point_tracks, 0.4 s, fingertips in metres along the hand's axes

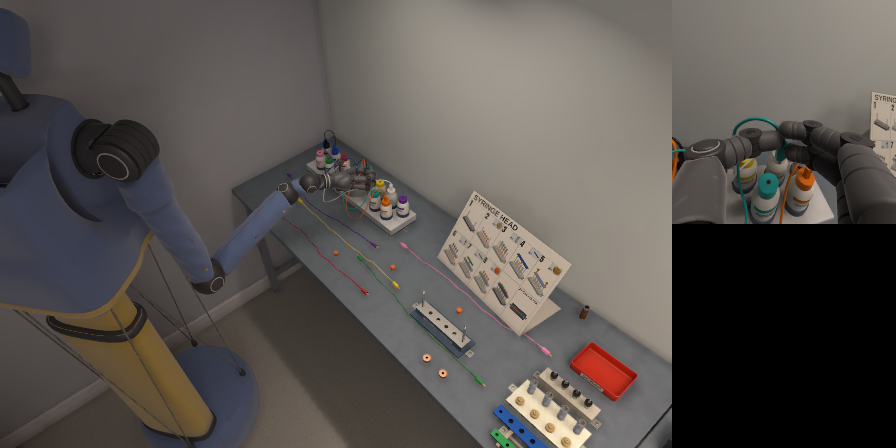R 148 -194 1856, 95 -15 29, 32 54 -78, 0, tips 0 -13 160, 15 3 158, -15 12 160. Base. Camera 1402, -10 -71 -70
0: (343.8, 177.8, 1.821)
1: (371.3, 172.9, 1.864)
2: (373.3, 175.2, 1.848)
3 thumb: (0.000, -0.013, 0.160)
4 index: (0.015, 0.003, 0.158)
5 middle: (-0.015, 0.012, 0.160)
base: (0.000, 0.000, 0.000)

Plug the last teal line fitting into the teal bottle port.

0: (345.3, 187.1, 1.861)
1: (372.4, 180.2, 1.898)
2: (374.3, 182.8, 1.883)
3 thumb: (0.000, 0.004, 0.148)
4 index: (0.015, -0.005, 0.153)
5 middle: (-0.015, -0.004, 0.153)
